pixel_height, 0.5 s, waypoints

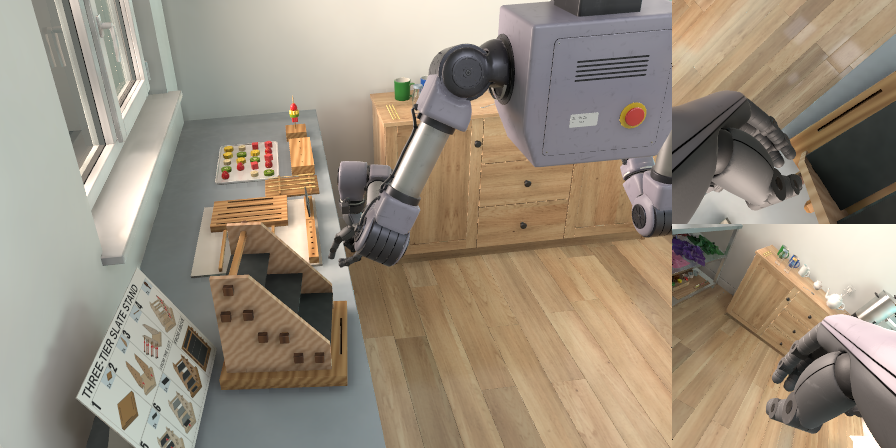R 668 706 1569, 1 100 8, -10 -7 99, 16, tips 15 31 125, 22 63 126, 5 63 126, -11 41 66, -27 37 59. L -47 891 1372, -65 76 -5, -76 -65 1, 16, tips 15 -31 124, 22 -63 126, 5 -62 125, -11 -40 66, -27 -38 59. Base. Camera 1083, -3 50 87, 100 6 0

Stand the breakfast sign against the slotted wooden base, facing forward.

R603144377500500500501t500499500i500500500m500500500r500500499l500500500 L364252145507493432501t500500500i500500500r500500500l500500500 B500500500
